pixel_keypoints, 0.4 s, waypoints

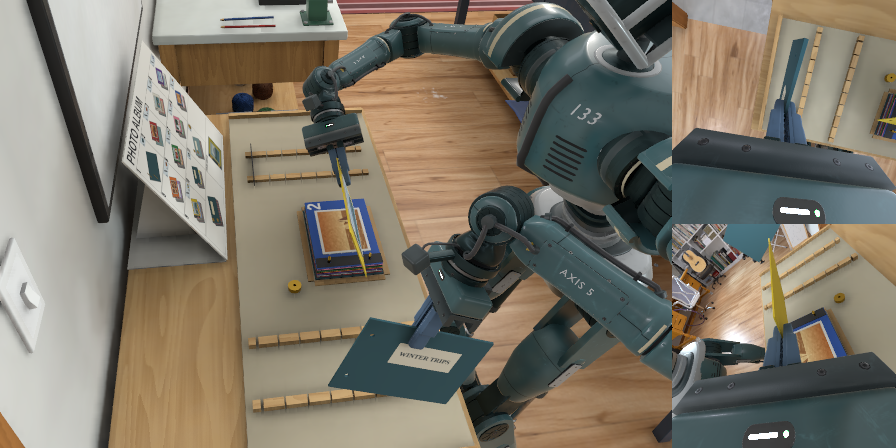R 14 -85 1126, 21 93 -29, -96 25 10, 1. L 109 150 785, -40 77 50, -16 -59 79, 3. Base. Camera 884, 5 -72 -70

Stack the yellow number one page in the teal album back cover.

R479348526505421525499426530 L625568500579658498582674503
